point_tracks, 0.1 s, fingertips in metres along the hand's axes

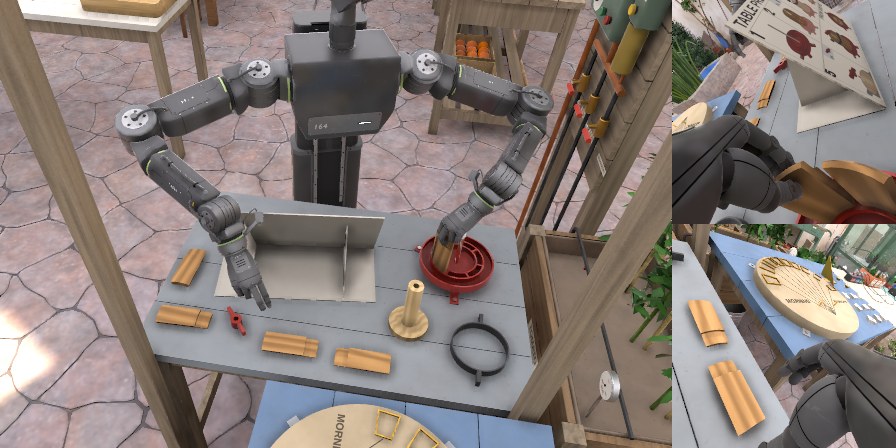R -172 152 1166, 15 66 74, 39 65 -65, 70, tips 12 -2 105, 20 81 106, 6 81 106, -8 34 55, -18 33 50. L 282 37 1307, -8 67 73, 88 -30 37, 3, tips 13 -33 105, 20 -49 105, 5 -48 105, -9 -36 47, -18 -35 43. Base. Camera 1837, 3 -72 -69
0: (243.7, 258.3, 1.077)
1: (252.9, 276.2, 1.195)
2: (264.7, 305.5, 1.136)
3 thumb: (0.012, -0.002, 0.105)
4 index: (0.020, 0.081, 0.106)
5 middle: (0.006, 0.081, 0.106)
6 ring: (-0.008, 0.034, 0.055)
7 little: (-0.018, 0.033, 0.050)
10: (458.9, 204.3, 1.219)
11: (450.2, 236.2, 1.311)
12: (443.0, 239.0, 1.302)
13 thumb: (0.013, -0.033, 0.105)
14 index: (0.020, -0.049, 0.105)
15 middle: (0.005, -0.048, 0.105)
16 ring: (-0.009, -0.036, 0.047)
17 little: (-0.018, -0.035, 0.043)
base: (0.000, 0.000, 0.000)

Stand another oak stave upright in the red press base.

0: (243.8, 258.2, 1.077)
1: (252.9, 276.0, 1.195)
2: (264.7, 305.5, 1.136)
7 little: (-0.017, 0.033, 0.049)
10: (457.8, 201.3, 1.227)
11: (449.2, 235.0, 1.315)
12: (442.9, 237.2, 1.307)
13 thumb: (0.015, -0.052, 0.097)
14 index: (0.018, -0.039, 0.102)
15 middle: (0.004, -0.039, 0.101)
16 ring: (-0.009, -0.035, 0.047)
17 little: (-0.018, -0.034, 0.044)
